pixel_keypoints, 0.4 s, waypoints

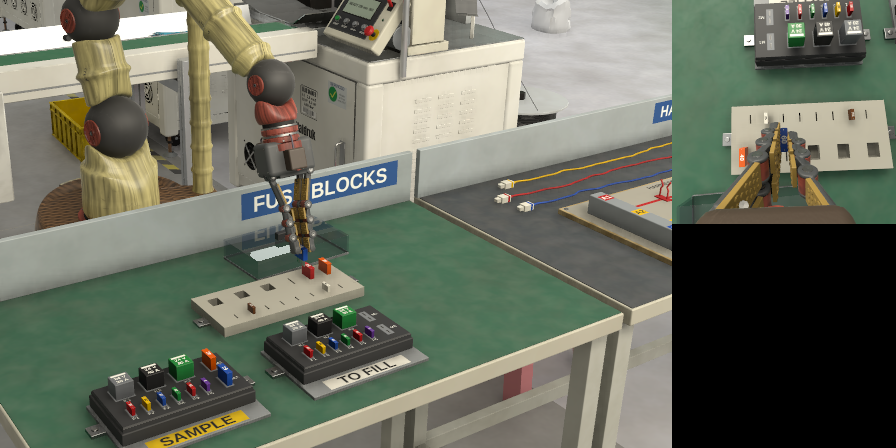R -63 32 1794, 17 98 12, -83 21 -52, 7. Base. Camera 848, 2 -92 -40

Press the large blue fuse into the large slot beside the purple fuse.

R506455436523561436513565437 B500500500
